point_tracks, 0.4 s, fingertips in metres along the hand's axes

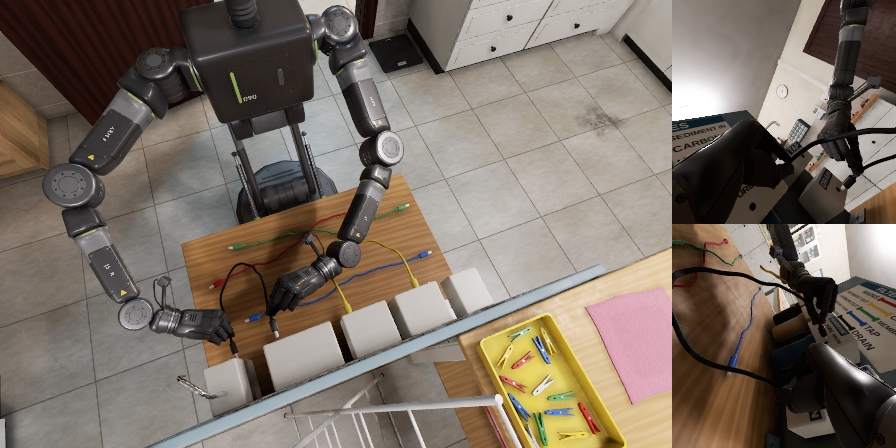R -278 285 903, 38 66 65, 92 -32 -21, 0, tips 15 38 125, 16 54 126, 6 45 63, -11 43 56, -22 42 51. L -150 204 829, -57 82 9, 46 23 86, 0, tips 15 -40 125, 16 -56 127, 6 -45 62, -10 -43 56, -22 -42 51. Base. Camera 1048, 2 -38 -93
0: (197.3, 310.5, 0.825)
1: (223.6, 334.7, 0.905)
2: (230.3, 332.7, 0.901)
3 thumb: (0.015, 0.038, 0.125)
4 index: (0.016, 0.054, 0.126)
5 middle: (0.006, 0.045, 0.063)
6 ring: (-0.011, 0.043, 0.056)
7 little: (-0.022, 0.042, 0.051)
10: (299.7, 268.4, 0.818)
11: (273.9, 309.4, 0.838)
12: (268.7, 309.3, 0.821)
13 thumb: (0.015, -0.040, 0.125)
14 index: (0.016, -0.056, 0.127)
15 middle: (0.006, -0.045, 0.062)
16 ring: (-0.010, -0.043, 0.056)
17 little: (-0.022, -0.042, 0.051)
base: (0.000, 0.000, 0.000)

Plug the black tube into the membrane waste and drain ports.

0: (198.8, 310.5, 0.830)
1: (224.0, 337.2, 0.905)
2: (230.7, 335.4, 0.900)
3 thumb: (0.020, 0.079, 0.102)
4 index: (0.025, 0.012, 0.099)
5 middle: (0.006, 0.044, 0.063)
6 ring: (-0.010, 0.043, 0.056)
7 little: (-0.021, 0.041, 0.051)
10: (302.9, 273.0, 0.813)
11: (275.5, 312.4, 0.836)
12: (270.2, 312.5, 0.818)
13 thumb: (0.021, -0.081, 0.102)
14 index: (0.025, -0.012, 0.100)
15 middle: (0.006, -0.045, 0.063)
